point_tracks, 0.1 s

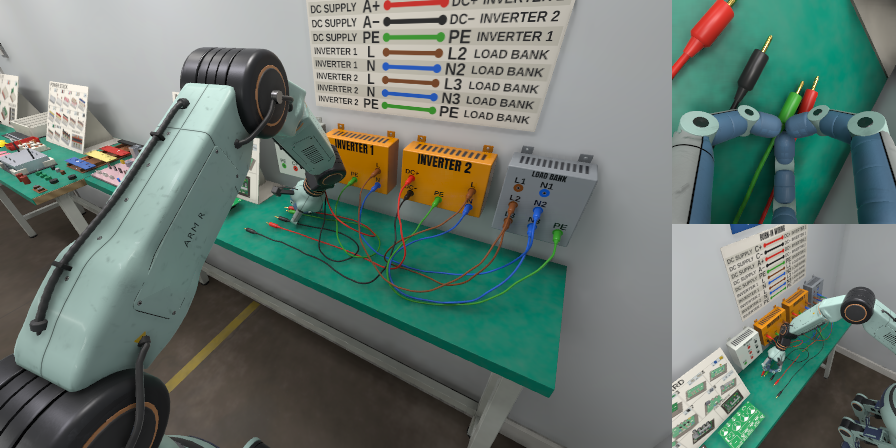R -110 -34 940, -36 40 84, 36 -77 52, 6, tips 0 -11 133, 9 5 133, -9 6 134. Camera 519, -6 -81 -58
0: (309.5, 192.0, 0.838)
1: (296.0, 214.8, 0.933)
2: (299.6, 208.3, 0.946)
3: (0.000, -0.011, 0.133)
4: (0.009, 0.005, 0.133)
5: (-0.009, 0.006, 0.134)

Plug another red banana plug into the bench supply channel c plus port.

0: (309.4, 193.4, 0.842)
1: (295.8, 215.3, 0.937)
2: (298.6, 210.2, 0.948)
3: (0.000, -0.007, 0.131)
4: (0.004, 0.003, 0.130)
5: (-0.004, 0.003, 0.130)
